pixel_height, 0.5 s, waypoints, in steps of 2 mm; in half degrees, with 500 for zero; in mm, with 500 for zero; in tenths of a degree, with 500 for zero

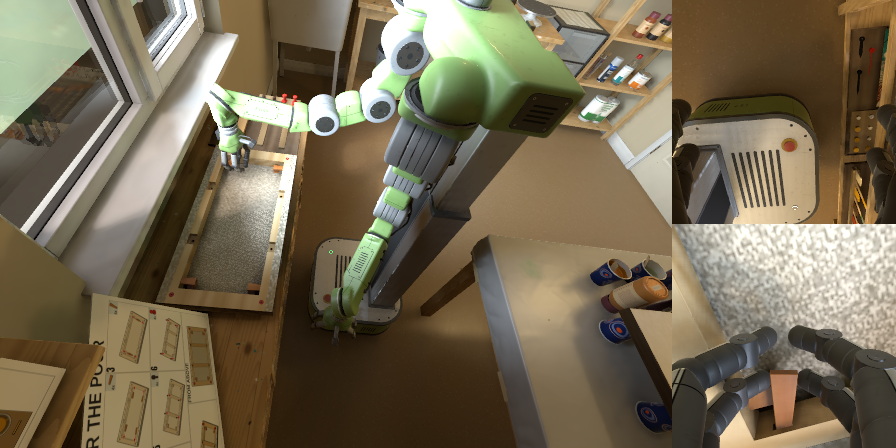R -233 820 786, 10 99 -4, -33 0 -94, 7, tips 18 -12 146, 18 11 146, -18 17 146, -18 -18 146. L 143 1064 298, 0 100 0, -99 0 16, 126, tips 18 74 147, 18 -74 147, -18 -74 147, -18 74 147. Base. Camera 1636, 12 82 56, 99 -14 0

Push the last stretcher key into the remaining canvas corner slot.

R238165408500500500518t500492501i500510501m500503500r500498500 L332326286500500500500 B500500500
